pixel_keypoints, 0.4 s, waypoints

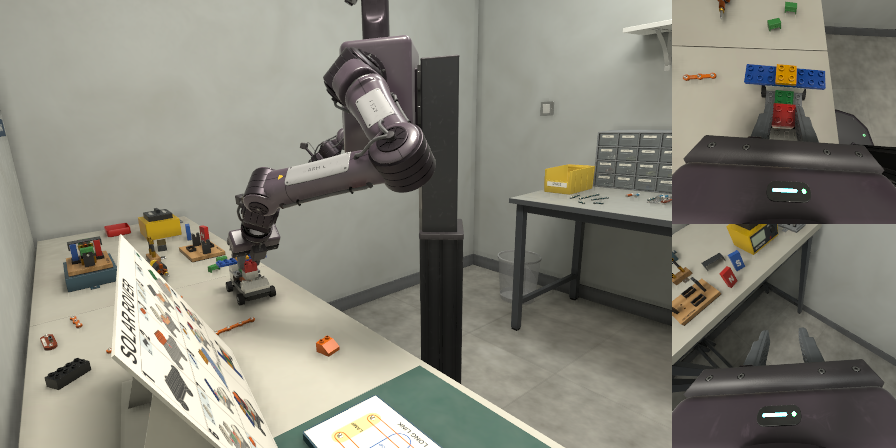R -168 -144 1666, -70 62 35, 25 -25 94, 42. L -217 94 1055, -28 59 76, 87 -17 46, 30. Base. Camera 1233, -6 -97 -25

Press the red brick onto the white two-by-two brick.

R477414499454446499459442499 L419514500416554493409556506 B500500500
